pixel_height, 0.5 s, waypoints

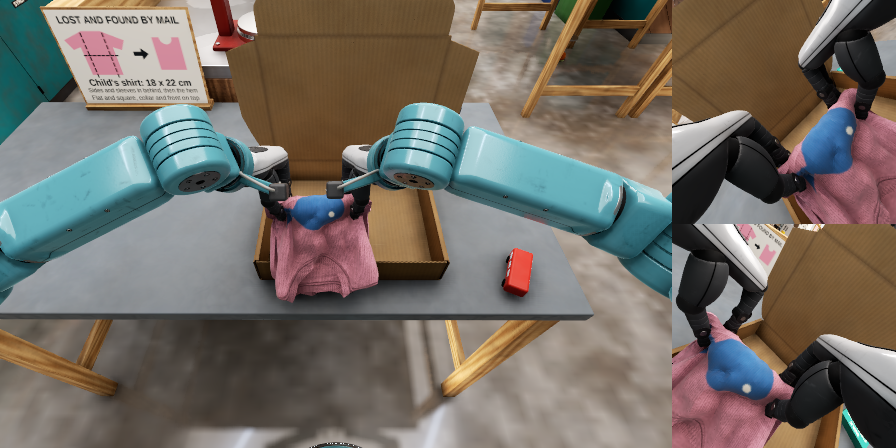R 24 403 360, -13 99 -1, -21 -2 98, 9, tips 13 26 125, 21 50 125, 1 50 127. L -86 402 357, 13 99 0, -20 3 -98, 8, tips 18 -26 125, 21 -48 125, 8 -49 126. Base. Head 0 52. Camera 557, 0 79 62, 100 0 0

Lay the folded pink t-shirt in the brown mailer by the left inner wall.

R347198070500500500491t505532489i497479490m504488493 L292198071500500500492t501468489i498519490m497511493 B500500500
